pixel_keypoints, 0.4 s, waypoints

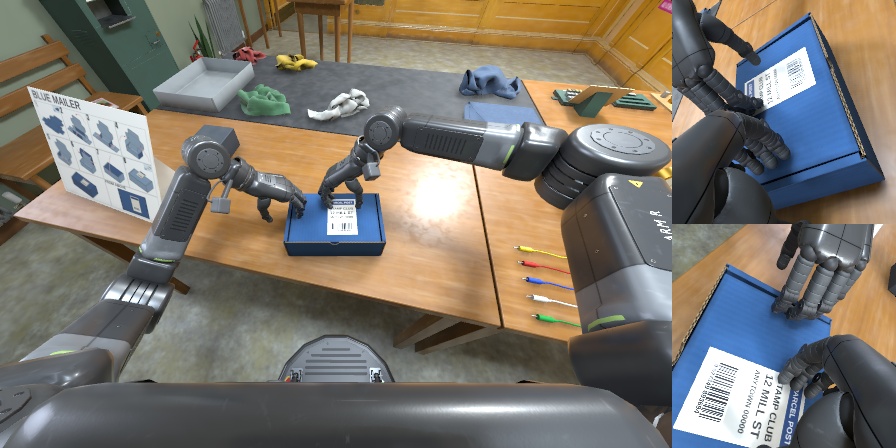R 20 -52 588, 15 64 75, -97 -6 24, 59, tips 15 10 124, 21 83 125, 5 85 125, -12 84 122, -27 86 109. L -134 -21 577, -1 56 83, -97 19 -14, 58, tips 15 -10 125, 21 -84 125, 4 -83 125, -12 -84 122, -27 -86 109. Base. Head 0 53. Camera 550, 0 -57 -82

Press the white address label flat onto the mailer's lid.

R522412508542470504510468508t500500500m499501500r500500500l500500500 L439441519431495510464486516t500499500i500499500m498492503r500500500 B500500500 E501499
